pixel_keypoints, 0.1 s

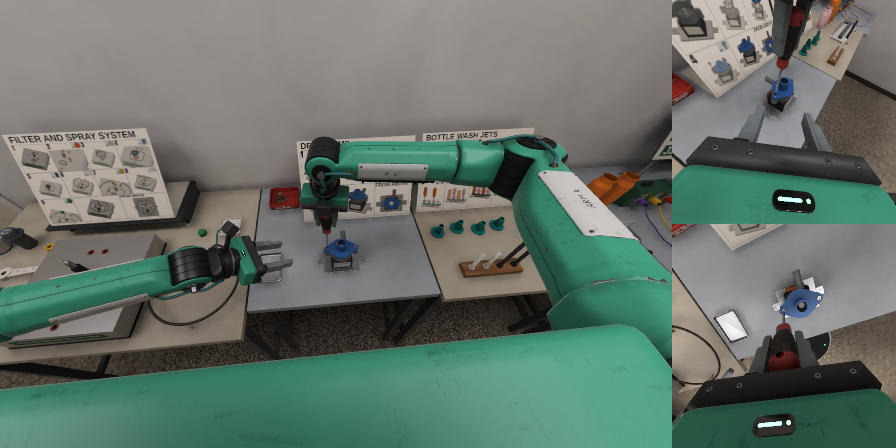R -26 -7 663, -1 59 81, 100 8 -4, 33. L -140 77 632, 74 -6 67, 53 67 -52, 55. Base. Head -5 53. Camera 1621, 0 -60 -80

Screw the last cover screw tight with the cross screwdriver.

R487450503486494504492498499 L399554500 B500500500 E499499
